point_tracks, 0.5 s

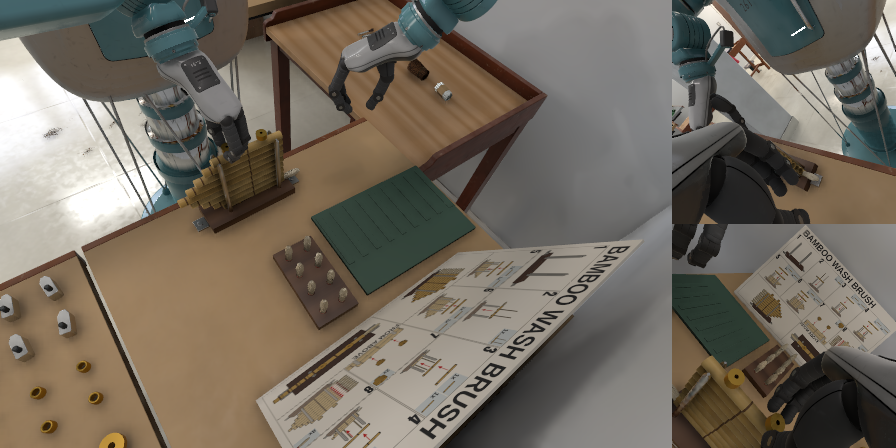R -167 -121 572, -10 55 83, 69 64 -34, 16, tips 14 31 124, 24 62 126, 6 62 124. L 39 -200 616, -9 54 84, 99 -5 14, 24, tips 15 -28 124, 24 -66 125, 6 -66 125. Base. Camera 586, 9 -54 -84
0: (211.9, 75.4, 0.472)
1: (219.0, 137.4, 0.578)
2: (232.8, 150.8, 0.566)
3: (0.014, 0.031, 0.124)
4: (0.024, 0.062, 0.126)
5: (0.006, 0.062, 0.124)
10: (370.6, 30.8, 0.515)
11: (371.4, 101.2, 0.619)
12: (345.5, 101.4, 0.613)
13: (0.015, -0.028, 0.124)
14: (0.024, -0.066, 0.125)
15: (0.006, -0.066, 0.125)
base: (0.000, 0.000, 0.000)

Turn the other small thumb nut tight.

0: (210.7, 75.6, 0.472)
1: (212.1, 144.8, 0.569)
2: (237.4, 143.1, 0.576)
4: (0.024, 0.064, 0.126)
5: (0.006, 0.062, 0.125)
10: (370.5, 30.9, 0.515)
11: (371.4, 101.3, 0.619)
12: (345.3, 101.5, 0.613)
